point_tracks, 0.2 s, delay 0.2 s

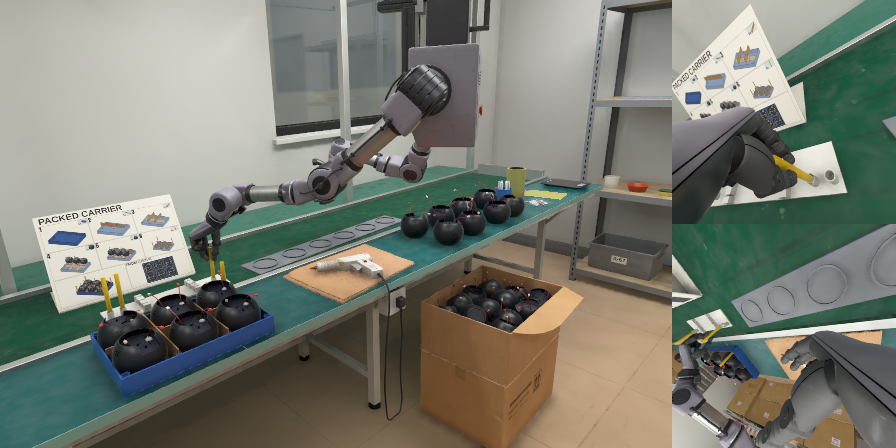R -65 -140 1674, -26 12 -96, -2 99 13, 88, tips 15 -5 124, 25 98 125, 5 98 126, -15 98 122, -38 95 107. L -403 103 1433, 4 95 30, 88 10 -46, 6, tips 14 -33 125, 21 -55 126, 5 -53 125, -11 -40 66, -27 -38 59. Base. Camera 605, -4 -95 -29
0: (326.7, 184.6, 1.789)
1: (317.9, 171.3, 1.667)
2: (317.6, 200.2, 1.681)
3: (0.015, -0.005, 0.124)
4: (0.025, 0.098, 0.125)
5: (0.005, 0.098, 0.126)
6: (-0.015, 0.098, 0.122)
7: (-0.038, 0.095, 0.107)
10: (204.7, 219.5, 1.397)
11: (212.6, 255.7, 1.427)
12: (206.5, 254.6, 1.439)
13: (0.014, -0.033, 0.125)
14: (0.021, -0.055, 0.126)
15: (0.005, -0.053, 0.125)
16: (-0.011, -0.040, 0.066)
17: (-0.027, -0.038, 0.059)
base: (0.000, 0.000, 0.000)

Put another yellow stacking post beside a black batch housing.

0: (326.8, 184.6, 1.789)
1: (317.9, 171.3, 1.667)
2: (317.6, 200.2, 1.681)
7: (-0.038, 0.096, 0.106)
10: (204.3, 215.7, 1.394)
11: (211.5, 252.0, 1.425)
12: (206.8, 251.1, 1.434)
13: (0.016, -0.043, 0.122)
14: (0.021, -0.051, 0.124)
15: (0.005, -0.052, 0.124)
16: (-0.011, -0.040, 0.063)
17: (-0.027, -0.038, 0.057)
